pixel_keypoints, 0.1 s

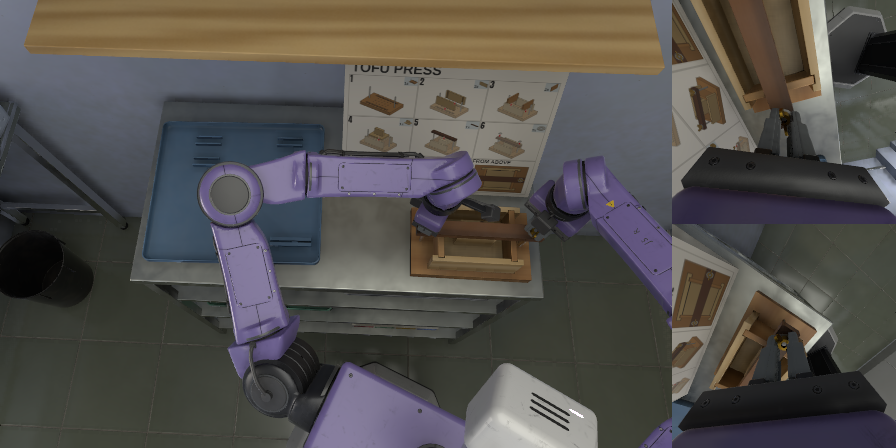R 390 10 977, 1 35 94, 65 71 -27, 15. L 180 -1 982, 1 34 94, -50 81 -29, 15. Base. Camera 1048, -1 -35 -94

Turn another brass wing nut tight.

R724471500685486506713526495 L602464500583520495599478505 B500500500
